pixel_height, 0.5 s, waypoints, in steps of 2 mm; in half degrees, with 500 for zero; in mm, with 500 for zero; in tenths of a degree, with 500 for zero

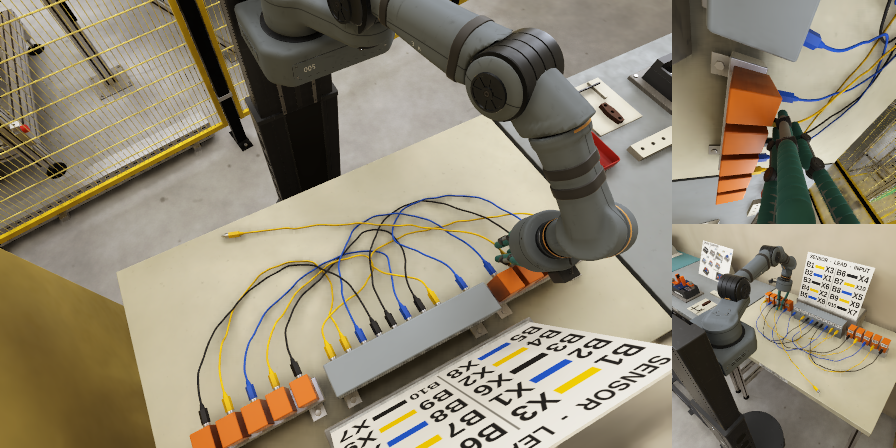R 333 751 306, -1 96 29, -100 -2 4, 19. Base. Camera 1683, -3 89 45, 100 4 0

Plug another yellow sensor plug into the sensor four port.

R503250466500500500515 B500500500
